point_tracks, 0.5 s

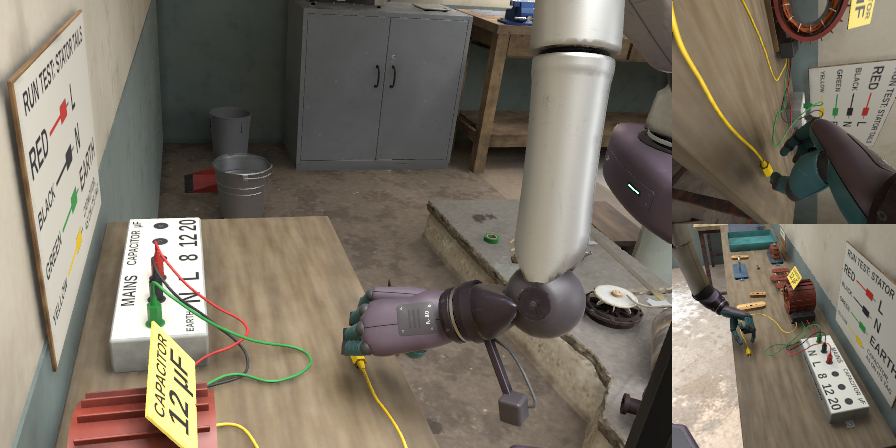R 39 154 762, -29 34 89, -96 -5 -29, 15, tips 15 26 124, 15 68 125, 6 43 74, -10 40 66, -22 39 59. Camera 509, 7 -90 -44
0: (404.9, 329.9, 0.654)
1: (379.9, 347.9, 0.767)
2: (353.3, 348.1, 0.757)
3: (0.015, 0.026, 0.124)
4: (0.015, 0.068, 0.125)
5: (0.006, 0.043, 0.074)
6: (-0.010, 0.040, 0.066)
7: (-0.022, 0.039, 0.059)

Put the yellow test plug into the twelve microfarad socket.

0: (402.5, 334.3, 0.655)
1: (379.9, 349.6, 0.768)
2: (353.3, 350.8, 0.759)
7: (-0.021, 0.039, 0.059)
